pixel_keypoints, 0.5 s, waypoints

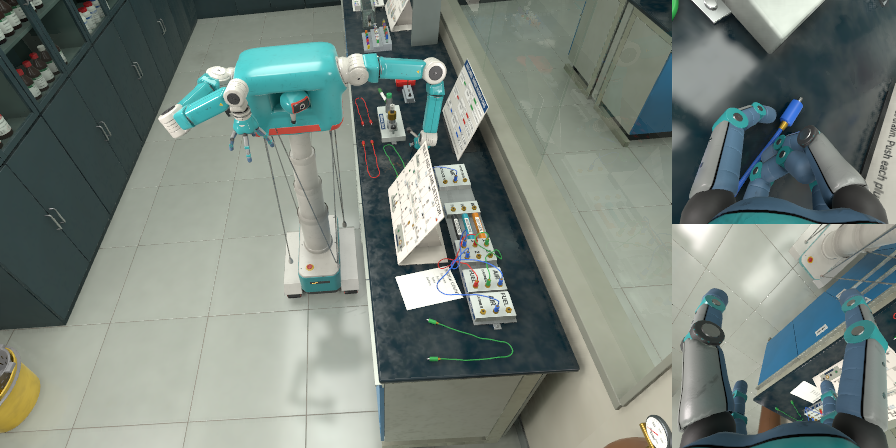R -301 -278 1545, 8 66 74, 100 -8 -4, 126, tips 0 -73 123, 72 0 123, 0 72 123, -72 0 123. L 410 -392 2143, 0 -5 100, -11 -99 -5, 0, tips 0 -17 96, 20 0 123, 0 17 68, -20 0 123. Base. Camera 2226, -8 -66 -74

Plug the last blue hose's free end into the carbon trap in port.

R407340500t500500500 L585375501581377501582383501t500494489i501500501m500501511r499500501
